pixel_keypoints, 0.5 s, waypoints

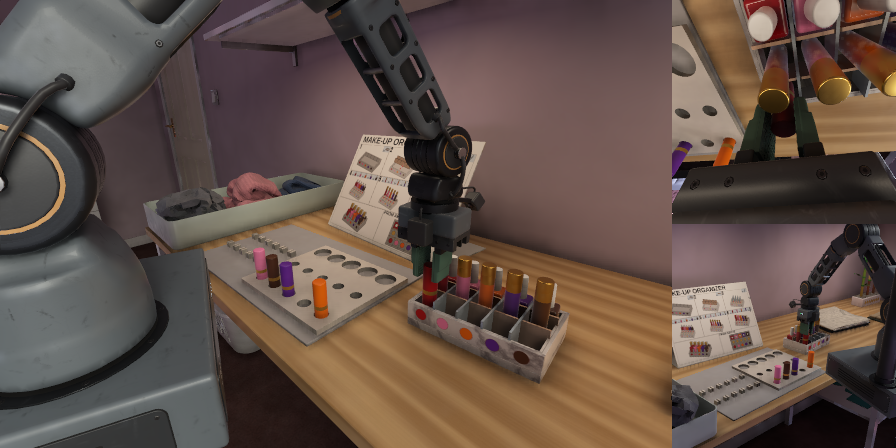R 153 72 551, 5 94 33, 71 20 -68, 23. Base. Camera 358, -5 -94 -33

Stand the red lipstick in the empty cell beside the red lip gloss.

R596478514587580499598586527 B500500500
